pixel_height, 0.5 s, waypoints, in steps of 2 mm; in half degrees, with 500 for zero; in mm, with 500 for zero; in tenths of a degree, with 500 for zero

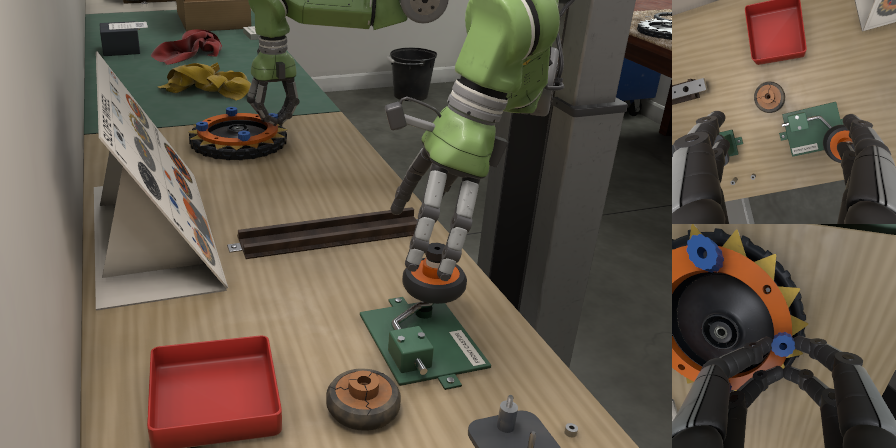R -127 561 1514, 0 100 0, 91 0 41, 20, tips 18 -18 146, 18 17 147, -18 5 143, -18 -8 143. L 103 408 724, -31 95 -9, -3 8 100, 126, tips 18 74 147, 18 -74 147, -18 -74 147, -18 74 147. Base. Camera 1438, 1 48 88, 100 -1 0

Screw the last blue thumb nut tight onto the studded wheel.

R266117437500621499485t500510496i502486495m500497498r500503499 L419233515 B500500500
